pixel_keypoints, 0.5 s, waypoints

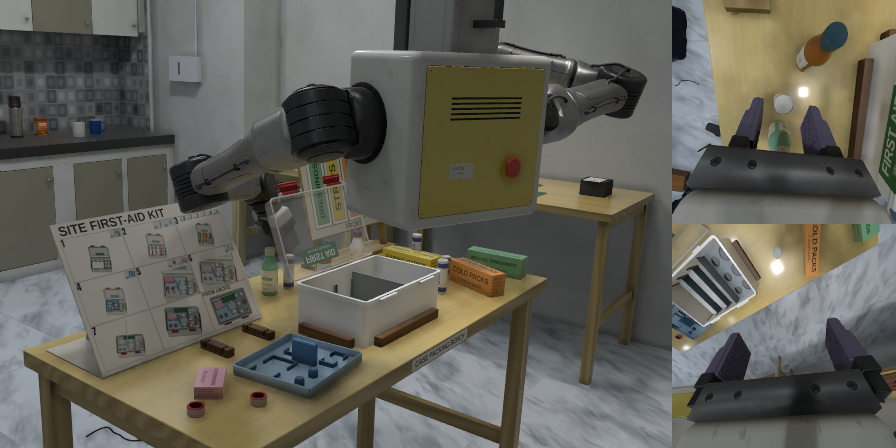R 329 -235 1688, -3 97 23, 83 -10 54, 94. L -130 44 1787, 34 78 53, 67 19 -71, 48. Base. Camera 588, 3 -97 -23

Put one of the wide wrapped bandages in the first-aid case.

R638278500 L437489512463548514448539510 B500500500
